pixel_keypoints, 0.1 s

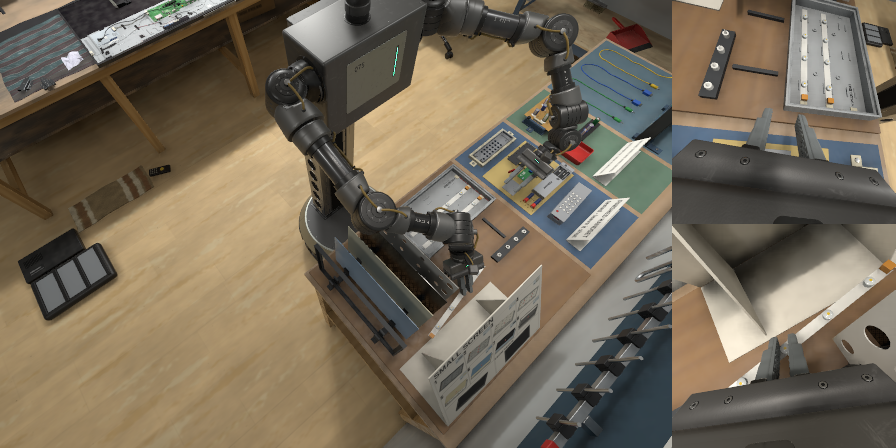R 410 207 1056, 25 87 41, -93 33 -13, 13. L 625 -139 1188, -56 68 47, -57 -73 38, 33. Base. Camera 1121, -3 -44 -90

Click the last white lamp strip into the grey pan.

R620541497631584499625589499 L703401500 B500500500
